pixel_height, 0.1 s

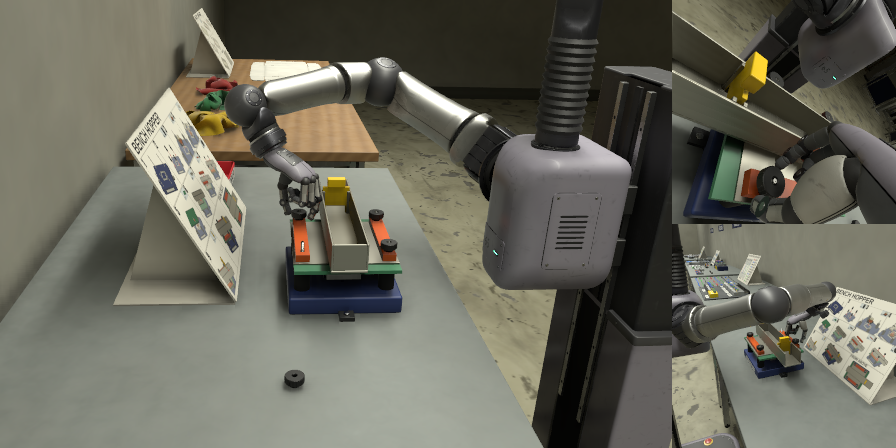R -48 411 1052, 1 100 0, 91 0 -42, 20, tips 13 17 104, 13 61 105, 6 37 62, -8 34 55. Base. Camera 522, 1 38 92, 100 -4 0

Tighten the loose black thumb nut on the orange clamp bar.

R298211110500500500499t500500500i500499500m500500500r500500500 B500500500
